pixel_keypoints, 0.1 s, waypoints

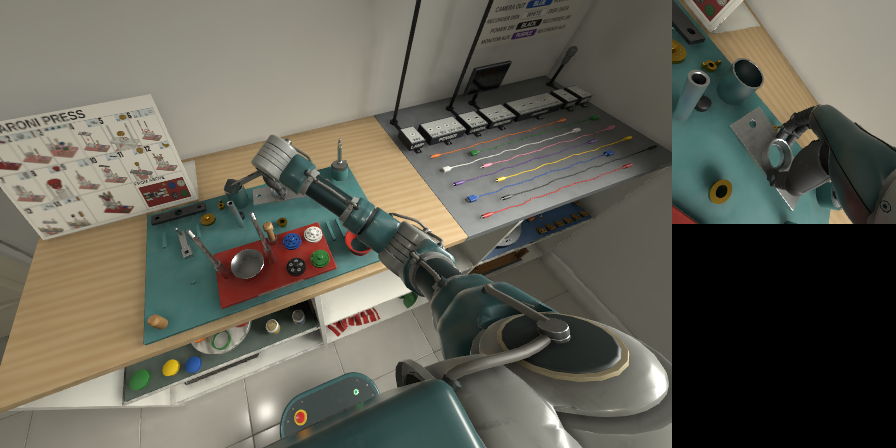R -162 -99 730, 13 48 87, -53 -70 47, 40, tips 15 19 124, 24 74 126, 6 74 125, -10 41 57, -21 41 52. Base. Camera 639, 0 -56 -83

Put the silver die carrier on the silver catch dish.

R404361294430431327423413324t501520496i499490498m500489497r500502499l500501499 B500499500
